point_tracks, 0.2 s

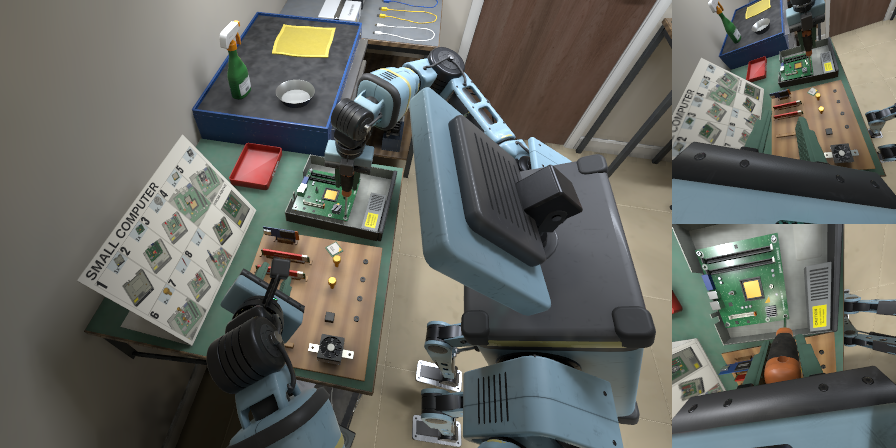R 28 -105 991, -3 57 82, 98 17 -8, 33. L -106 91 655, 0 -31 95, 81 55 18, 35. Base. Camera 911, 0 -59 -81
0: (348.8, 148.6, 0.892)
1: (335.9, 180.9, 0.993)
2: (356.1, 184.2, 0.988)
10: (260.2, 313.7, 0.541)
11: (286.7, 284.3, 0.660)
12: (259.8, 267.4, 0.650)
base: (0.000, 0.000, 0.000)

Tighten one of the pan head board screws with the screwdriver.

0: (348.8, 149.2, 0.894)
1: (341.7, 182.2, 0.993)
2: (349.3, 183.6, 0.992)
10: (259.9, 313.7, 0.542)
11: (286.4, 284.3, 0.661)
12: (259.6, 267.5, 0.651)
